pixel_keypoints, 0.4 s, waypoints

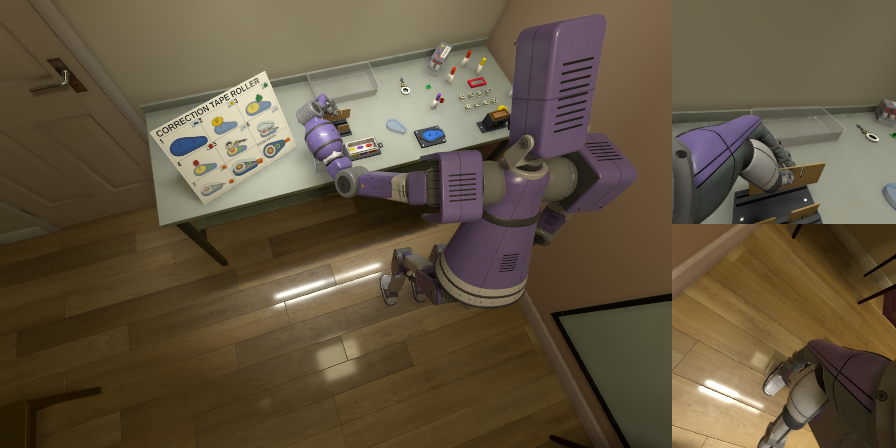R 666 153 1602, -29 -11 95, 8 99 14, 96, tips 15 -12 123, 21 106 124, 4 106 125, -13 107 122. L -5 -457 1274, 56 12 82, 31 89 -34, 0, tips 15 -38 124, 24 -51 126, 6 -52 125, -10 -42 59. Base. Camera 1917, 5 -37 -93

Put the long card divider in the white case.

R646551500t500500500m500500500r500500500 L500331471518353473516347473t501493498i499504499m500503499r499499499 B500500500
